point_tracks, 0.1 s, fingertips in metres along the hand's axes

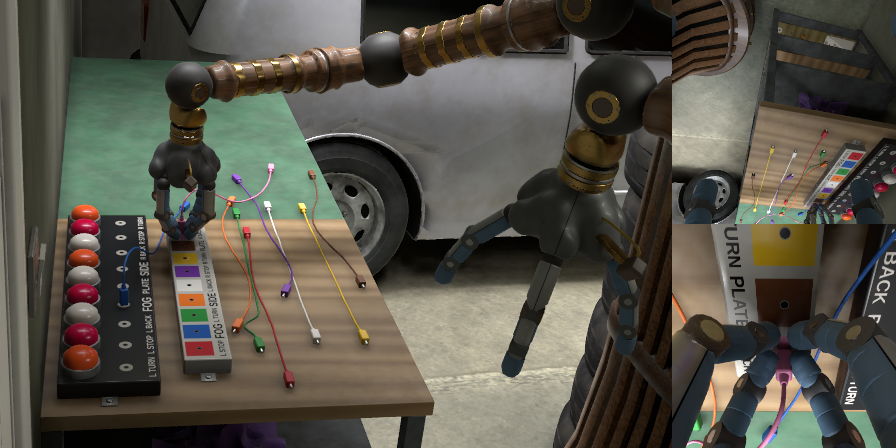R -288 6 1929, -11 88 46, -83 -34 44, 16, tips 0 -18 179, 17 0 179, 1 18 179, -18 -1 179. L 231 95 1200, -18 80 57, -36 49 -79, 195, tips 0 110 179, 110 0 179, 0 -110 179, -110 0 179. Base. Camera 885, 10 -90 -42
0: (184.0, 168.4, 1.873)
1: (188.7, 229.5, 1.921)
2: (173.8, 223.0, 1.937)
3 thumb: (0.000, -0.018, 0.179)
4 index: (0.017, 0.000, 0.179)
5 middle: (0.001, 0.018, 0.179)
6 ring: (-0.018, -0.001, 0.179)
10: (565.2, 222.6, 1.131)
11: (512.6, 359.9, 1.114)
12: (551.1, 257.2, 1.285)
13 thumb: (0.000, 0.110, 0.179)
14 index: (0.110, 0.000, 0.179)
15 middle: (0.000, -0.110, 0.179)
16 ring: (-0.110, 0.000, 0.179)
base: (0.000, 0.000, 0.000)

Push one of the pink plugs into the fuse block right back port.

0: (184.0, 169.3, 1.874)
1: (185.7, 229.1, 1.925)
2: (177.0, 225.3, 1.934)
5 middle: (-0.012, 0.000, 0.169)
6 ring: (-0.004, 0.014, 0.171)
10: (565.3, 222.5, 1.131)
11: (512.7, 359.7, 1.114)
12: (551.1, 257.1, 1.285)
